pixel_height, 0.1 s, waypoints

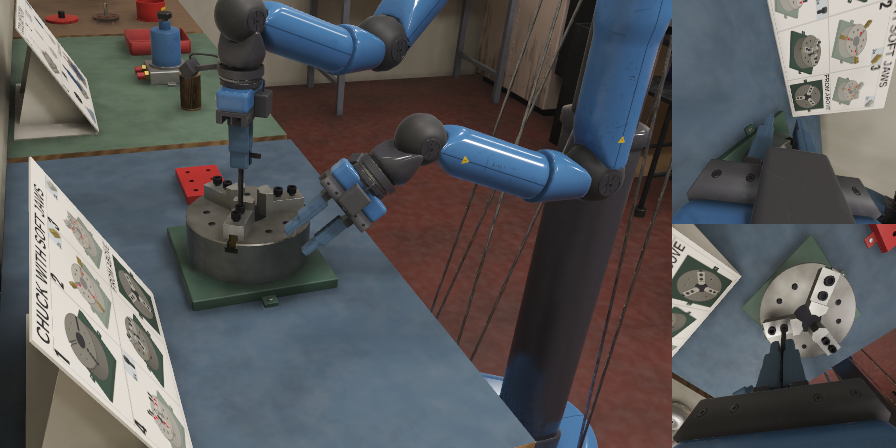R -122 461 1023, 0 100 0, 18 0 98, 7. L -19 519 889, -74 64 -23, -67 -72 17, 30. Base. Camera 685, 3 49 87, 100 -6 0

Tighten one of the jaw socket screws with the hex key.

R240162217500499500493 L300235166501501499500 B500500500
